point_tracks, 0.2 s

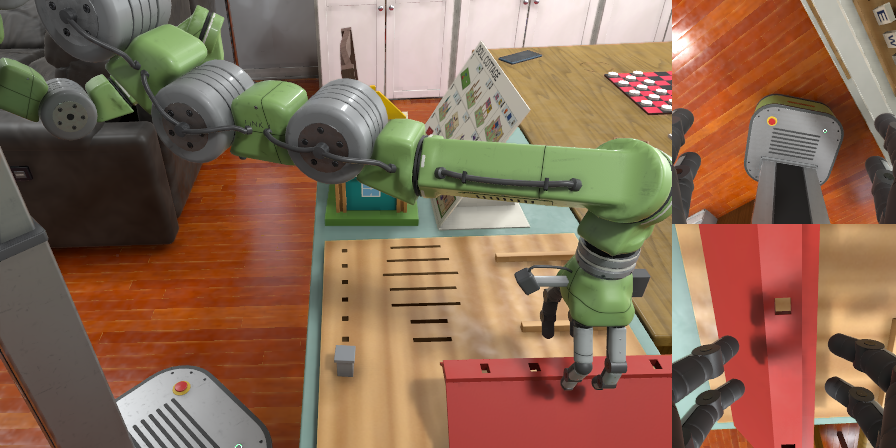R 297 163 689, 3 81 59, 2 -59 81, 64, tips 19 -40 146, 18 40 146, -18 40 146, -18 -40 146. L -255 -184 1252, 4 82 57, 82 30 -49, 126, tips 18 74 147, 18 -74 147, -18 -74 147, -18 74 147. Base. Camera 679, -4 -82 -57
0: (595.8, 281.7, 0.618)
1: (583.8, 380.4, 0.655)
2: (561.6, 327.9, 0.723)
3: (0.019, -0.040, 0.146)
4: (0.018, 0.040, 0.146)
5: (-0.018, 0.040, 0.146)
6: (-0.018, -0.040, 0.146)
10: (213.9, 91.5, 1.183)
11: (246.5, 149.5, 1.216)
12: (200.5, 135.0, 1.288)
13: (0.018, 0.074, 0.147)
14: (0.018, -0.074, 0.147)
15: (-0.018, -0.074, 0.147)
16: (-0.018, 0.074, 0.147)
base: (0.000, 0.000, 0.000)

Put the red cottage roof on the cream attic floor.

0: (595.1, 284.7, 0.622)
1: (584.2, 382.9, 0.658)
2: (561.4, 330.1, 0.727)
10: (213.8, 91.6, 1.184)
11: (246.4, 149.5, 1.216)
12: (200.4, 135.1, 1.288)
